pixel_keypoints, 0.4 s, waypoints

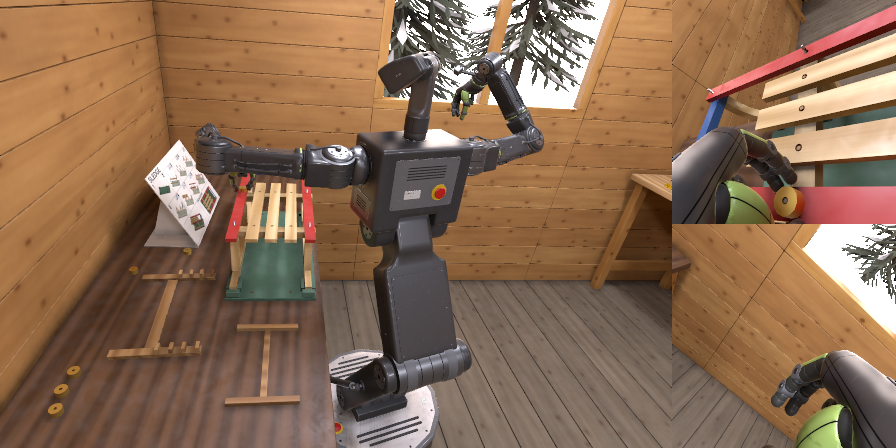R 467 -415 1548, -7 87 48, -19 -49 85, 34, tips 15 22 125, 24 71 126, 6 72 126, -10 40 66, -22 39 60. L -335 -132 1459, -9 87 48, -81 22 -54, 31, tips 15 -24 124, 24 -69 125, 7 -70 125, -10 -41 65, -22 -40 59. Base. Camera 831, 7 -87 -48

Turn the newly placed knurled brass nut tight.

R628287501625339498617333504t500500500i500500500m500500500r500500500l500500499 L405396500404447498408440503t500496500i500505500m500505500r500501501l501500501 B500500500
